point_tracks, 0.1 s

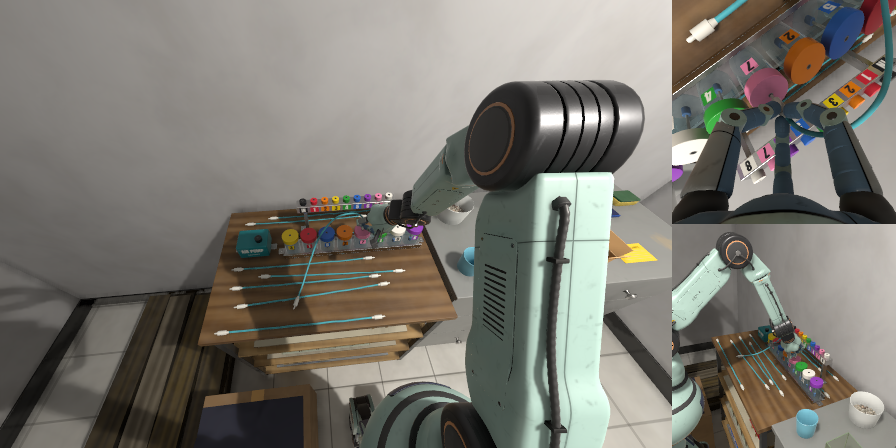R 99 -2 805, -40 15 90, -51 -85 -9, 5, tips 0 -13 147, 9 3 143, -9 3 143. Base. Head -6 50. Camera 1552, 0 -64 -77
0: (384.2, 216.4, 0.696)
1: (365.5, 225.5, 0.806)
2: (361.9, 219.3, 0.803)
3: (0.000, -0.013, 0.147)
4: (0.009, 0.003, 0.143)
5: (-0.009, 0.003, 0.143)
base: (0.000, 0.000, 0.000)
head: (-0.105, 0.872)

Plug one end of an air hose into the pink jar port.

0: (384.0, 216.4, 0.699)
1: (365.0, 224.8, 0.808)
2: (362.1, 219.9, 0.807)
3: (0.000, -0.007, 0.144)
4: (-0.009, -0.002, 0.132)
5: (0.009, -0.002, 0.131)
